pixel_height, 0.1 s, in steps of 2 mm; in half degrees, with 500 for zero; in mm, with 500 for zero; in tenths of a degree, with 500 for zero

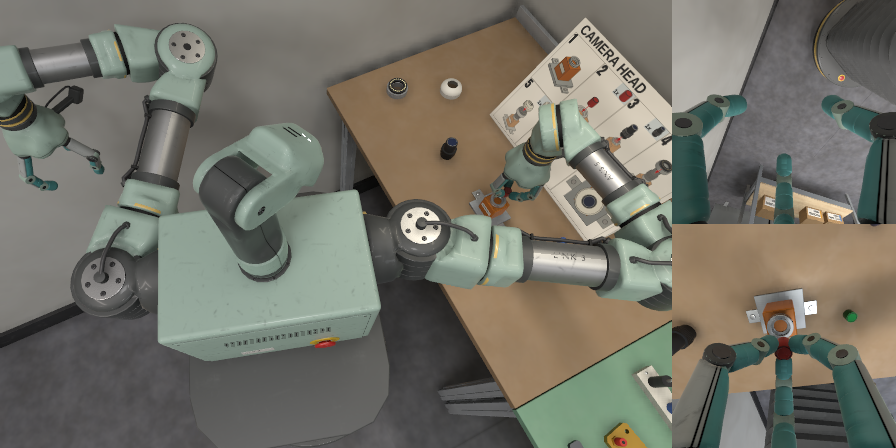R 382 838 440, 0 100 0, -23 0 -97, 13, tips 0 -15 146, 12 7 147, -12 7 146. L -492 702 419, 0 100 0, 99 1 -12, 81, tips 0 49 146, 42 -24 146, -42 -24 146. Base. Camera 1781, 0 92 39, 100 0 0

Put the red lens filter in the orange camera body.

R505190467500500500487t500510495i488492493m512493493 L071164539500500500501t500500500i500500500m500500500 B500500500
